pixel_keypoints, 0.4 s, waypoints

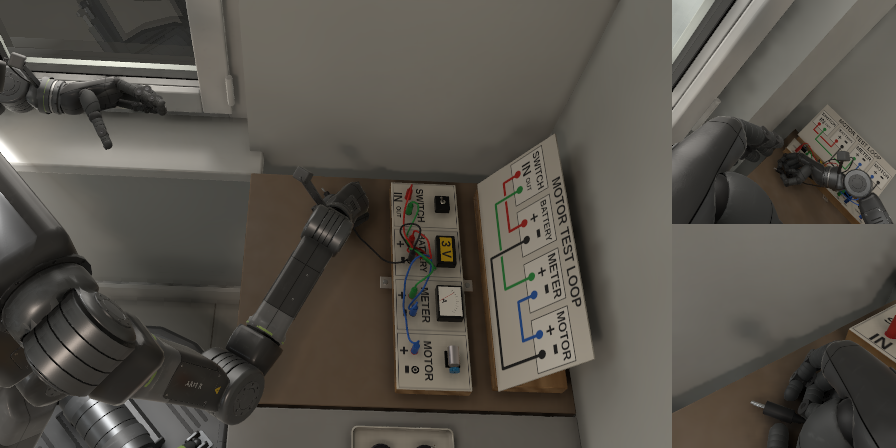R -10 -46 1424, -37 3 93, 80 -49 34, 12, tips 18 28 107, 17 66 108, 6 44 74, -10 40 66, -22 39 60. L -355 -177 1253, 71 68 -18, -69 64 -35, 96, tips 15 12 123, 21 -106 124, 4 -106 125, -13 -107 122, -28 -104 102. Base. Camera 1202, 6 -50 -86

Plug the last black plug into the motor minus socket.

R517458502488469502498460501t499505500i501494500m500500499r499500500l500500499 L254283500 B500500500
